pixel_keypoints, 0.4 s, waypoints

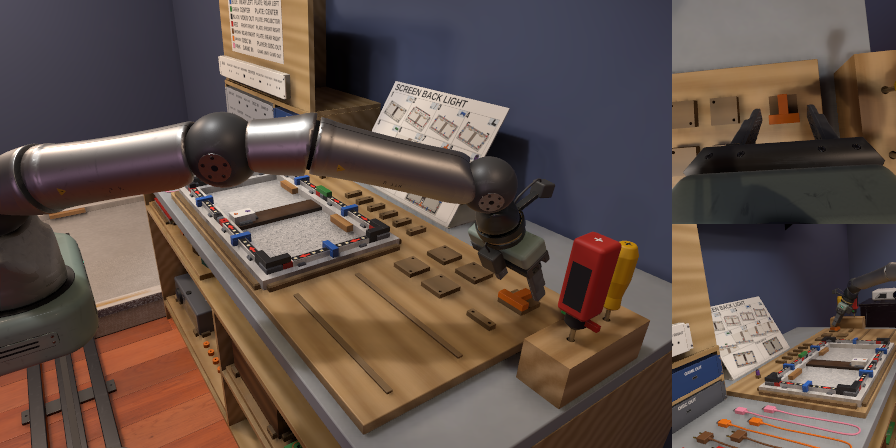R 302 95 794, 43 66 61, 52 37 -77, 65. Camera 502, 0 -90 -44

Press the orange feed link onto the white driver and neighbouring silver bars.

R662535516
